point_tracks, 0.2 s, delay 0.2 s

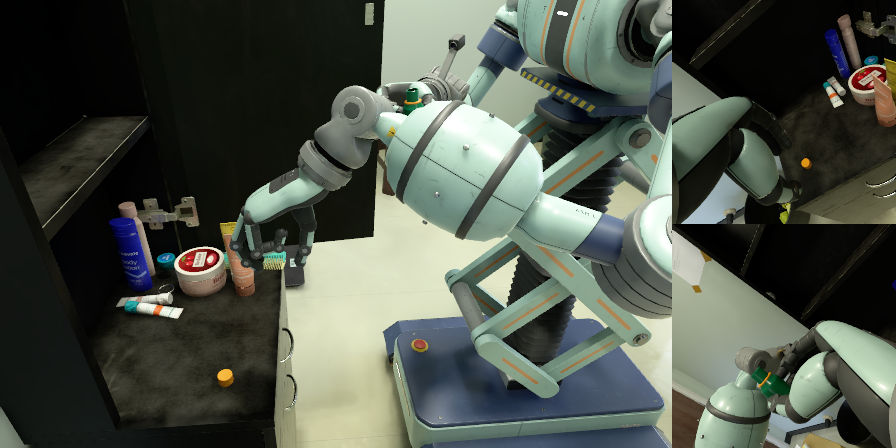R 101 -146 588, 7 52 -85, -100 4 -6, 19, tips 17 30 124, 21 64 124, 4 62 125, -12 59 121. L -75 45 583, 0 86 51, 100 -4 7, 40, tips 15 -20 124, 24 -74 125, 7 -75 125, -10 -40 66. Camera 540, 0 -86 -52
0: (393.9, 90.5, 0.691)
1: (425.0, 113.7, 0.590)
2: (396.5, 114.3, 0.587)
3: (0.017, 0.030, 0.124)
4: (0.021, 0.064, 0.124)
5: (0.004, 0.062, 0.125)
6: (-0.012, 0.059, 0.121)
10: (271.9, 173.6, 0.522)
11: (300.6, 255.9, 0.585)
12: (255.3, 257.8, 0.581)
13: (0.015, -0.020, 0.124)
14: (0.024, -0.074, 0.125)
15: (0.007, -0.075, 0.125)
16: (-0.010, -0.040, 0.066)

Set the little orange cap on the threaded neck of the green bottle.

0: (393.9, 90.6, 0.691)
1: (419.5, 113.8, 0.589)
2: (402.0, 114.2, 0.588)
3: (0.018, 0.059, 0.113)
4: (0.021, 0.050, 0.120)
5: (0.005, 0.051, 0.120)
6: (-0.012, 0.055, 0.119)
10: (239.5, 241.7, 0.546)
11: (271.7, 311.6, 0.612)
12: (227.7, 318.2, 0.601)
13: (0.015, -0.020, 0.125)
15: (0.006, -0.074, 0.125)
16: (-0.010, -0.041, 0.066)
